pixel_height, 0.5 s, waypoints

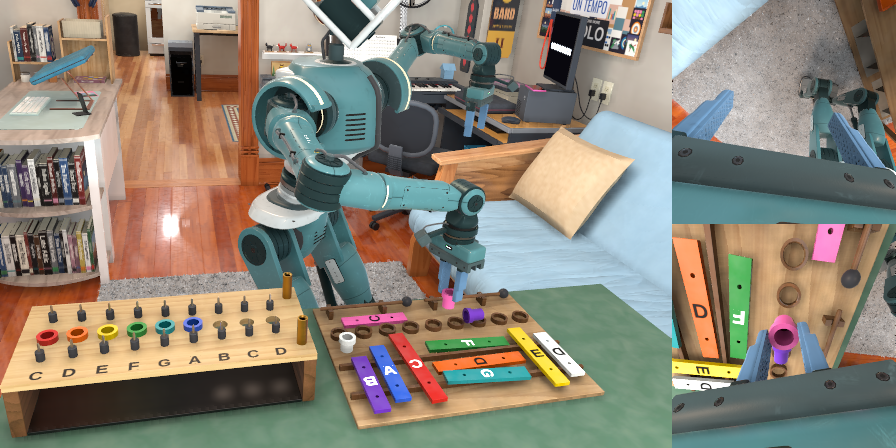R 276 606 1041, 1 100 -1, -56 1 83, 31. L 428 410 1644, 0 100 0, -51 0 -86, 110. Base. Camera 704, 3 41 91, 100 -6 0

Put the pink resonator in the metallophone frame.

R373279152500482500494 L474127294 B500500500
